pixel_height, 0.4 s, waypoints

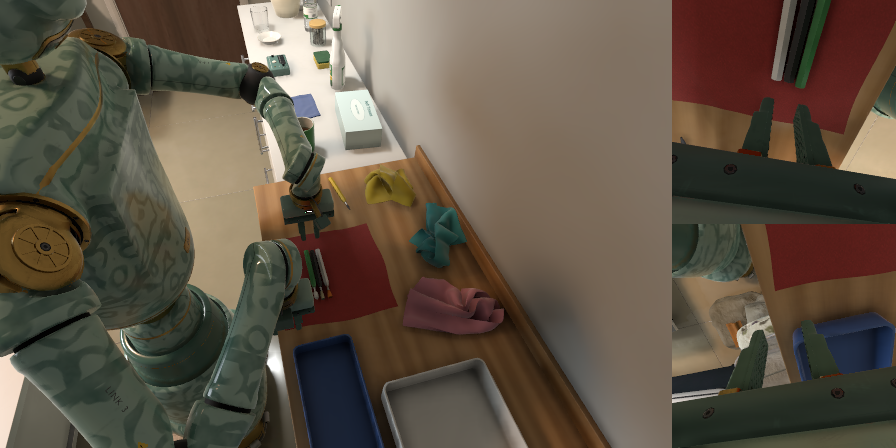R -103 688 323, -1 100 1, 97 1 24, 35. L -70 712 569, -1 100 1, -98 0 -22, 22. Base. Camera 767, -1 77 64, 100 1 0

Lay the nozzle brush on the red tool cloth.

R285324079500500500500 L310205057500501501504 B500500500
